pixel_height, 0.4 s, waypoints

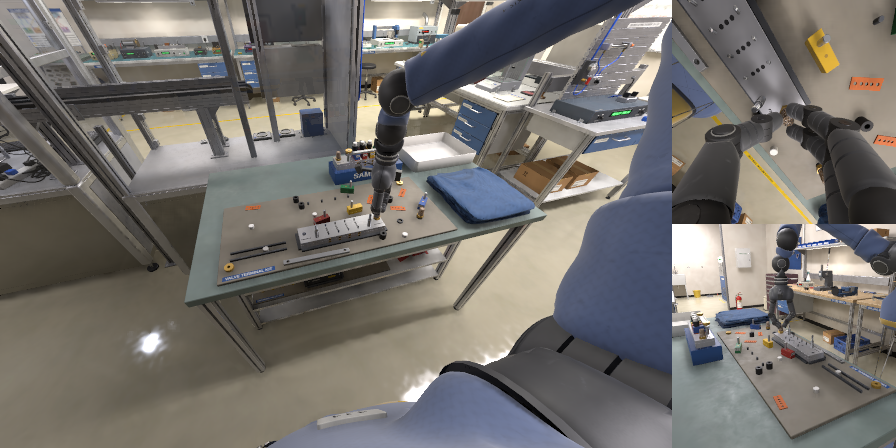R 137 497 581, 0 100 0, 32 0 95, 3, tips 0 -13 176, 15 12 179, -15 14 178. Base. Head -19 44. Camera 586, 0 70 72, 100 0 0

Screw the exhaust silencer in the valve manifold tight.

R376208089500548500497t500506498i500493497m500495498 B500500500
